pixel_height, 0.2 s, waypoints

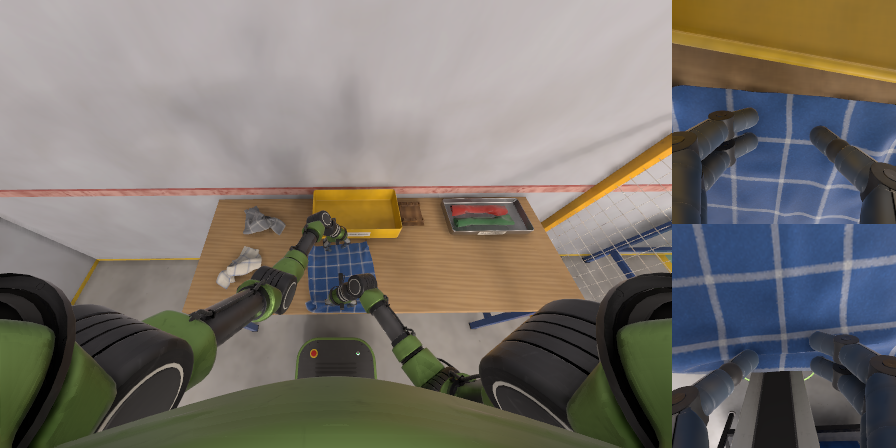R 21 945 207, 3 100 0, 100 -3 9, 42, tips 0 -30 146, 12 29 147, -12 29 147. L 1 946 461, -3 100 -1, 100 3 8, 42, tips 0 30 145, 12 -29 146, -12 -29 147. Base. Head 0 58. Camera 978, 0 85 53, 100 0 0

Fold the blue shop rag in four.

R340303016500500500499t500500500i500501500 L335248016500500500499t500501499i500500500m500500500 B500500500
